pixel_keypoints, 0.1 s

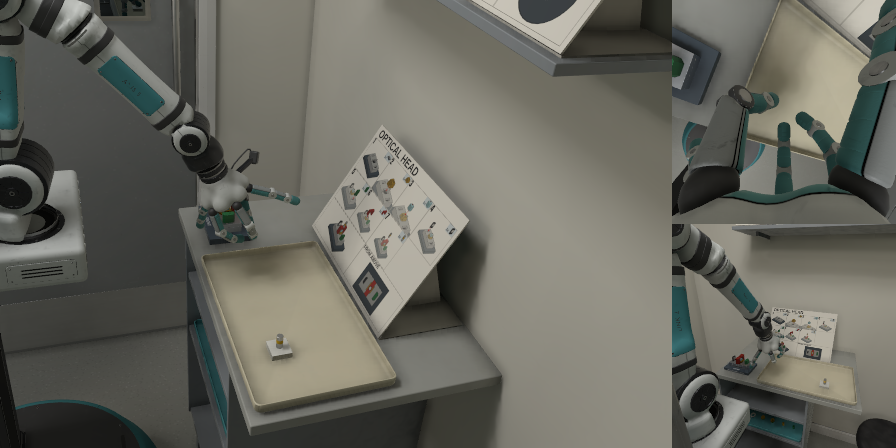R -188 10 1527, 35 72 59, -7 65 -75, 31, tips 0 -24 147, 113 -36 129, 14 19 146, -14 19 146, -112 -36 129. Base. Camera 1808, 10 -84 -53

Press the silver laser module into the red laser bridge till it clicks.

R392460476421517472415538475t500499500i500500500m500500500r500500500l500499500 B500500500
